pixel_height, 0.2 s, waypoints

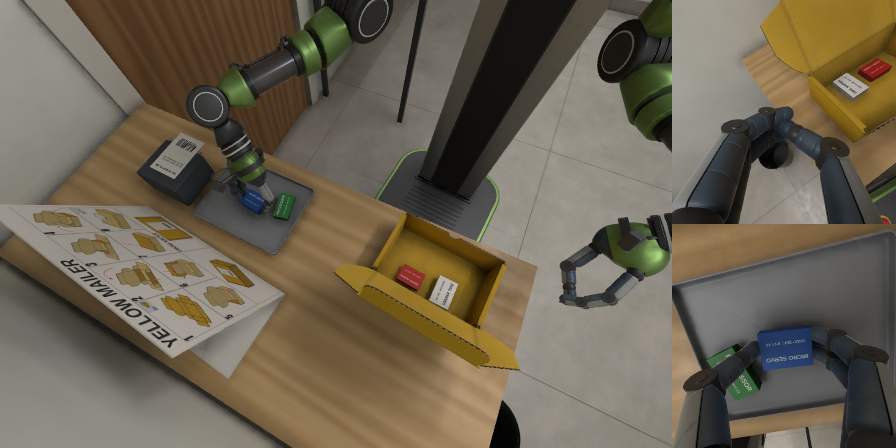R -225 643 352, -12 98 -17, -82 0 57, 51, tips 0 -32 145, 12 35 147, -12 36 146. L 361 536 97, -61 56 -56, -43 35 83, 0, tips 0 -3 141, 12 1 144, -12 1 144. Base. Camera 670, -4 91 41, 100 5 0

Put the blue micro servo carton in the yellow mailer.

R250194055500500500485t500510498i500486498m500496500 L568297134500500500501t500481487i500516490m500516490 B500500500
